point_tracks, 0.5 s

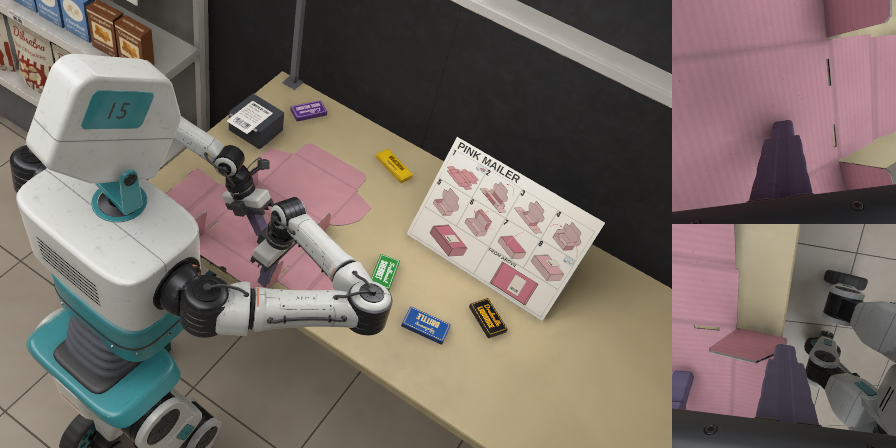R -172 134 1881, -27 61 75, -55 54 -64, 0. L -177 50 2026, 31 78 54, 76 13 -63, 0. Base. Camera 1635, 11 -62 -77
0: (274.2, 249.7, 1.791)
1: (265.9, 276.2, 1.887)
2: (260.9, 281.1, 1.874)
10: (249.7, 205.6, 1.961)
11: (269.7, 243.0, 2.019)
12: (264.3, 241.9, 2.032)
base: (0.000, 0.000, 0.000)

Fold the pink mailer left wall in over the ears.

0: (284.1, 236.7, 1.801)
1: (277.8, 261.1, 1.902)
2: (272.8, 266.2, 1.891)
10: (249.4, 208.8, 1.970)
11: (268.6, 246.1, 2.029)
12: (263.1, 244.9, 2.041)
